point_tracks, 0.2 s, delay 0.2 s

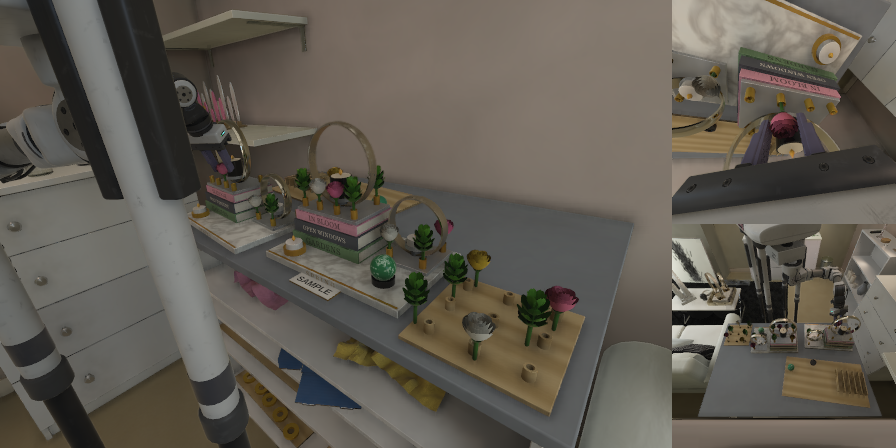R -313 -158 916, 19 65 73, -95 -6 30, 35. Base. Camera 351, -7 -92 -39
0: (200.4, 128.4, 0.828)
1: (230.3, 165.9, 0.908)
2: (213.3, 165.7, 0.925)
base: (0.000, 0.000, 0.000)

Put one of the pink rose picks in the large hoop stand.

0: (200.7, 129.4, 0.829)
1: (232.3, 166.7, 0.907)
2: (211.9, 166.5, 0.927)
